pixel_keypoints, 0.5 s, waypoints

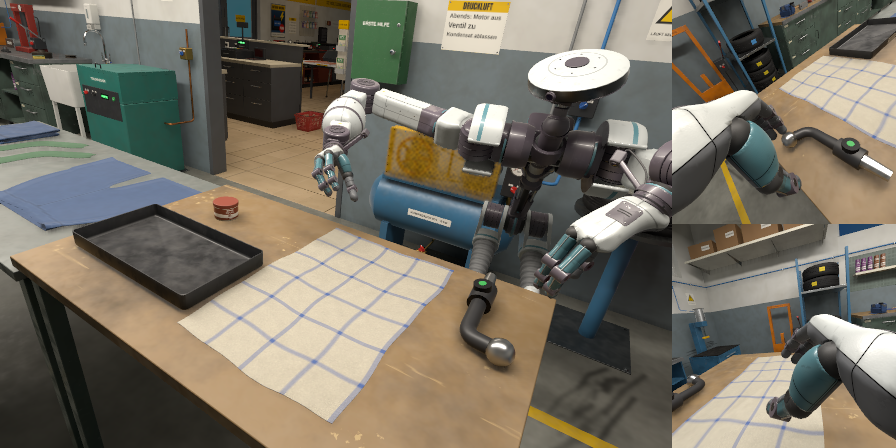R 18 -86 1022, 30 87 -39, -57 -16 -81, 76, tips 21 10 153, 30 106 155, 6 106 155. L 399 92 697, -21 78 58, 84 -15 51, 75, tips 21 -10 153, 30 -106 155, 6 -106 154. Base. Camera 515, 7 -90 -43

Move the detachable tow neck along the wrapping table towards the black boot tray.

R544432402571498371535494407t500500500i500500500m500500500 L735582426713646437665651460t500500500i500500500m500500500 B500500500
